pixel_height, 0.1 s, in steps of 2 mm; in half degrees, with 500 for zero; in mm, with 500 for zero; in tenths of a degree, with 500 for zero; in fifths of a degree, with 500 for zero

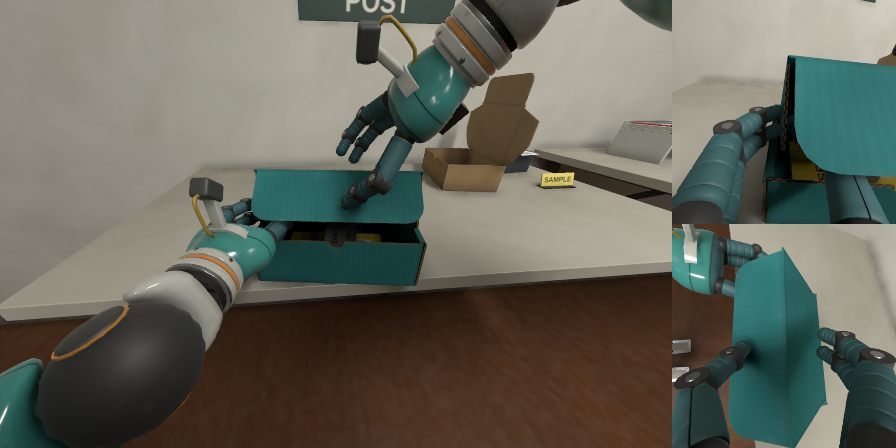R 20 88 288, -56 75 35, 3 -40 91, 74, tips 0 -46 146, 12 45 147, -12 45 147. L -107 153 308, 6 5 100, 100 -4 -6, 0, tips 0 8 145, 12 -9 147, -12 -9 147. Base. Head 0 30. Camera 1059, 0 50 87, 100 0 0

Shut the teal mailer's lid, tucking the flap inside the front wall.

R350177481482501501501t500500499i500500500m500501500 L265209453500500500503t500503500i500497500m500497500
